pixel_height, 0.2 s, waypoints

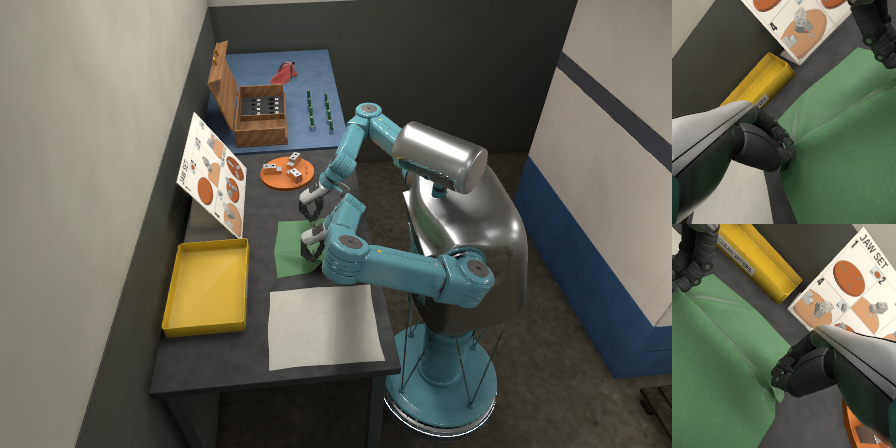R -92 1041 1179, 0 100 0, -100 0 -9, 0, tips 15 41 124, 21 51 125, 4 50 124. L -76 1042 1001, 0 100 0, 100 0 9, 0, tips 17 -45 123, 21 -60 124, 4 -53 125. Base. Camera 1089, -1 67 74, 100 1 0

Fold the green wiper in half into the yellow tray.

R311219037501500501506t500491501i500510501m499512502 L314255047t500492497i500504499m500505498
